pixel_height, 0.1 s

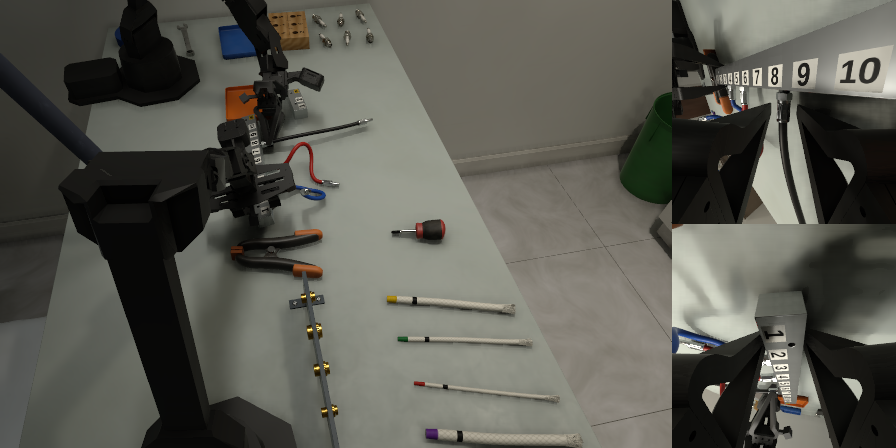R -135 650 598, 8 90 43, -96 18 -19, 30. L -134 645 777, 4 66 -75, 2 75 66, 23. Camera 672, 0 76 65, 100 0 0

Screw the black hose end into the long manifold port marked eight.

R261205022500500500496 L269141021509497505500
